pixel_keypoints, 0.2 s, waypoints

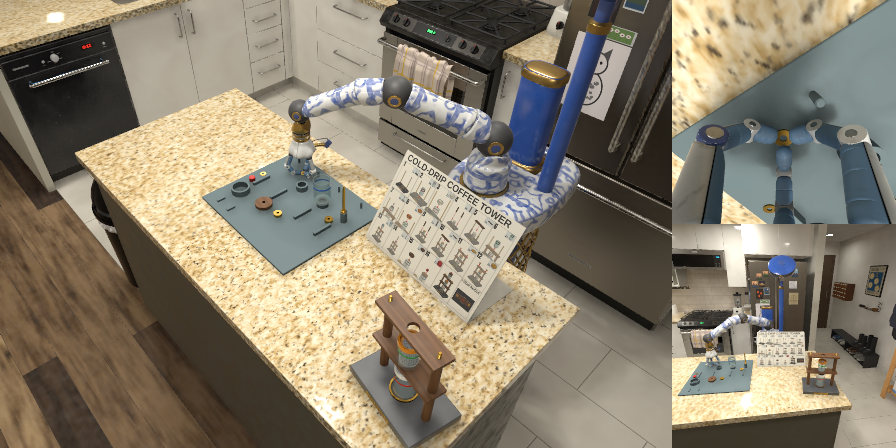R -114 -177 1884, 1 74 68, -34 64 -69, 15, tips 0 -17 133, 13 7 133, -13 8 133. Base. Camera 1163, 0 -73 -68

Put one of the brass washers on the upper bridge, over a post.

R465382501468421498466427503t500501497i496497496m504497496
